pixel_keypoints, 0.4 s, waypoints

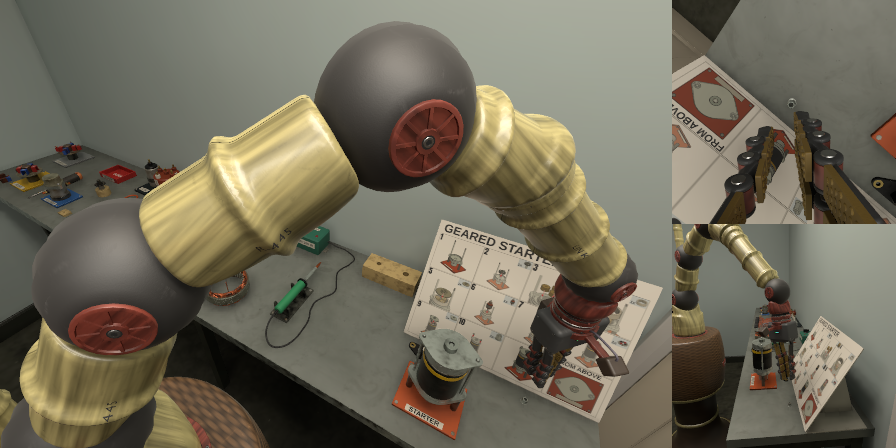R 397 280 620, 13 77 62, -97 24 -9, 19. Base. Camera 710, 2 -80 -60

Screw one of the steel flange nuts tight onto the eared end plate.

R721693577703741563688744562 B500500500
